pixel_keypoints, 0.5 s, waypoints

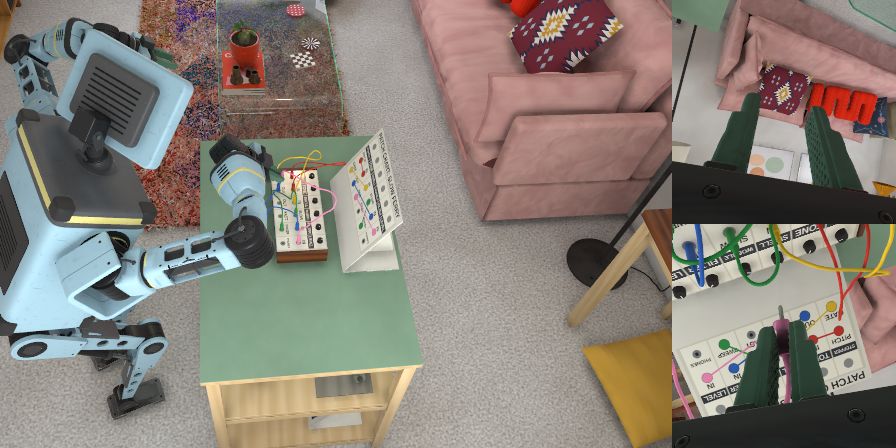R -162 -136 1795, 57 25 78, -18 -89 41, 10. L -494 -487 1897, 69 11 72, -41 -75 51, 34. Base. Camera 2350, 8 -59 -81

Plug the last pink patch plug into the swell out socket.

R412430555440452553438444552 L299238500 B500500500
